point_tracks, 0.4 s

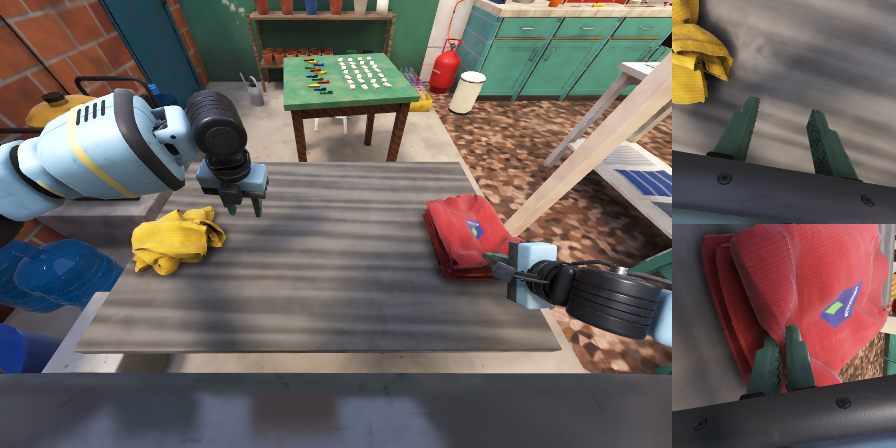R 344 80 499, -6 -10 99, -4 -99 -10, 6. L -202 -32 499, -14 53 83, 99 7 12, 45. Base. Head 0 52. Camera 506, 0 -61 -79
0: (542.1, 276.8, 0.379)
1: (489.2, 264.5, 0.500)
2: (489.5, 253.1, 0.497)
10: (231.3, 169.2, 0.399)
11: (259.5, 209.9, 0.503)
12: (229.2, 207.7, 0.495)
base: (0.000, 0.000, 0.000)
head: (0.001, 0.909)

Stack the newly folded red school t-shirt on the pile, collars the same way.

0: (542.7, 279.0, 0.378)
1: (489.3, 267.8, 0.498)
2: (489.3, 256.9, 0.497)
